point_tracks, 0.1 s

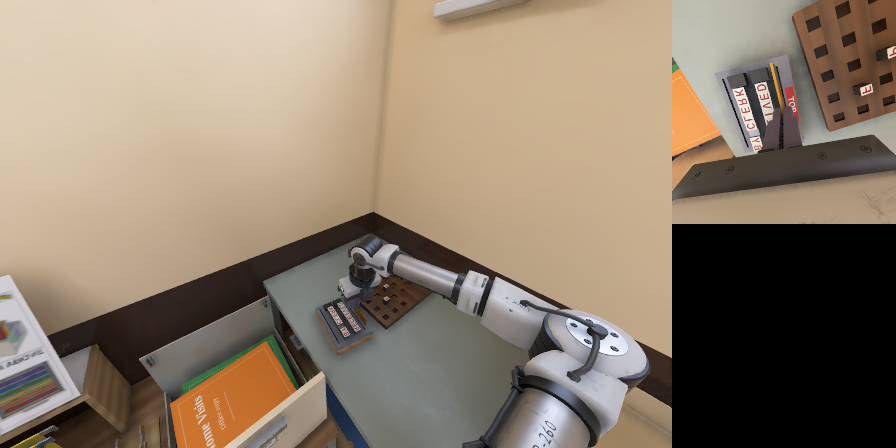R 56 240 679, -9 77 63, 88 -23 41, 2. Base. Camera 1428, 0 -87 -49
0: (359.9, 277.6, 0.604)
1: (350.4, 303.4, 0.675)
2: (356.6, 300.7, 0.684)
base: (0.000, 0.000, 0.000)

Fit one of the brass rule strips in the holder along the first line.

0: (359.8, 277.7, 0.605)
1: (350.7, 303.3, 0.676)
2: (356.3, 300.8, 0.684)
